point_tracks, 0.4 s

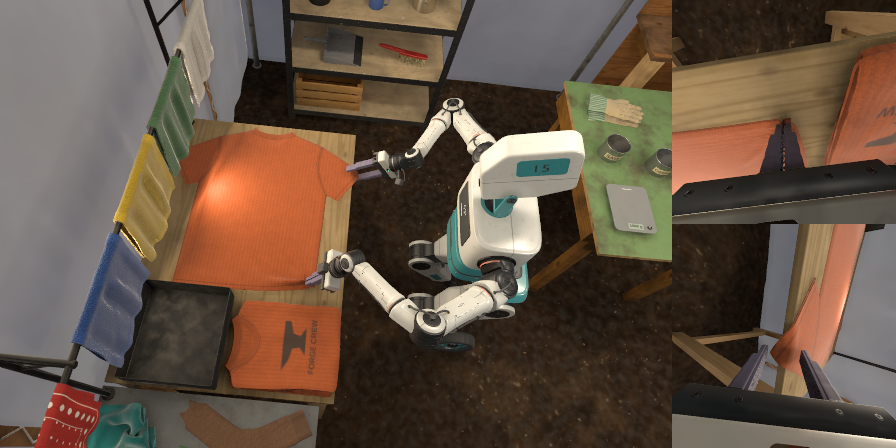R 71 -204 1805, -86 16 48, -50 -43 -75, 59. L -90 201 1562, -55 34 76, -9 88 -46, 3. Base. Camera 2304, 6 -45 -89
0: (379.8, 165.6, 1.748)
1: (357.2, 177.2, 1.835)
2: (348.0, 167.0, 1.776)
10: (327.6, 271.7, 1.470)
11: (308.7, 283.8, 1.556)
12: (309.4, 277.5, 1.567)
base: (0.000, 0.000, 0.000)

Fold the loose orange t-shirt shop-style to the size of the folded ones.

0: (379.7, 165.7, 1.748)
1: (357.1, 177.3, 1.835)
2: (347.9, 167.1, 1.776)
10: (327.4, 271.3, 1.478)
11: (308.9, 282.9, 1.565)
12: (309.5, 277.6, 1.574)
